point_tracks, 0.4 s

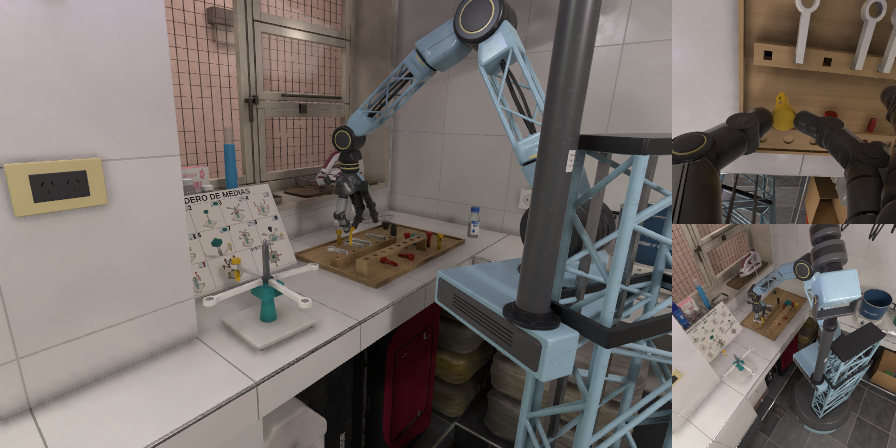R 49 2 1268, 3 95 32, 63 -27 73, 18, tips 0 -22 175, 30 95 176, 0 19 177, -30 99 175. Base. Camera 503, 1 -96 -27
0: (349.3, 187.7, 1.230)
1: (346.5, 225.1, 1.255)
2: (353.5, 221.9, 1.282)
3: (0.000, -0.022, 0.175)
4: (0.030, 0.095, 0.176)
5: (0.000, 0.019, 0.177)
6: (-0.030, 0.099, 0.175)
base: (0.000, 0.000, 0.000)

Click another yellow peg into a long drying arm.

0: (345.0, 185.6, 1.154)
1: (343.4, 224.6, 1.185)
2: (347.8, 222.5, 1.203)
3: (0.000, -0.005, 0.168)
5: (0.000, -0.007, 0.166)
